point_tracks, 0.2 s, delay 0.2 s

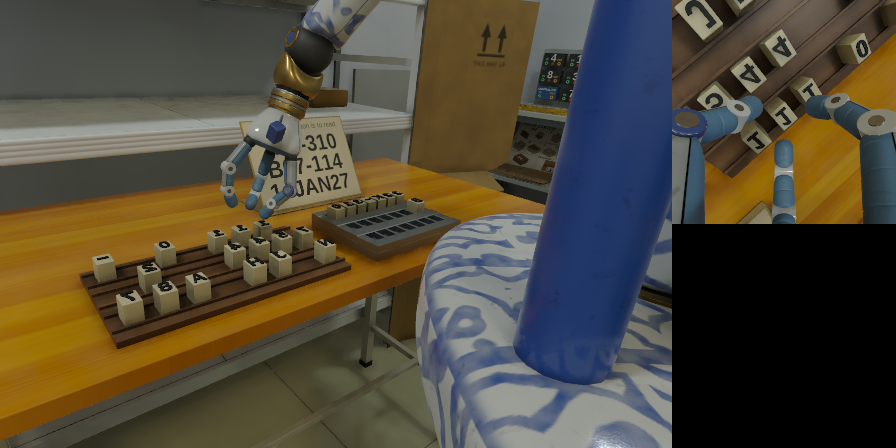R -134 -33 686, -37 92 11, -86 -39 34, 42, tips 0 -29 147, 25 14 147, -25 15 147. Base. Camera 315, 5 -93 -37
0: (277.0, 130.1, 0.673)
1: (265.3, 209.7, 0.676)
2: (234.1, 195.0, 0.697)
3: (0.000, -0.029, 0.147)
4: (0.025, 0.014, 0.147)
5: (-0.025, 0.015, 0.147)
base: (0.000, 0.000, 0.000)

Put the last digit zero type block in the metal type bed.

0: (211.8, 135.1, 0.624)
1: (199.2, 220.8, 0.627)
2: (167.8, 204.4, 0.648)
5: (-0.026, 0.014, 0.147)
